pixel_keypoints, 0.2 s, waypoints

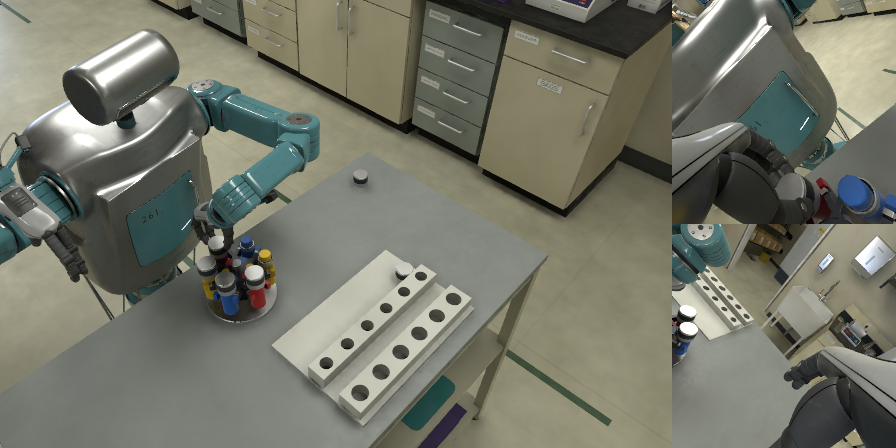R -466 52 932, -1 71 70, 82 40 -41, 96, tips 15 -12 123, 21 106 124, 4 106 125. L -257 38 1208, -2 72 70, 77 45 -44, 29, tips 23 -25 124, 22 -70 125, 3 -69 125. Base. Camera 1016, 1 -71 -70

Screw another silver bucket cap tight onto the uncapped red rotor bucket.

R195467500201525500245568501t500500500i500500500 L373465500389536498372518501t501502500i499497500m500498500 B500500500
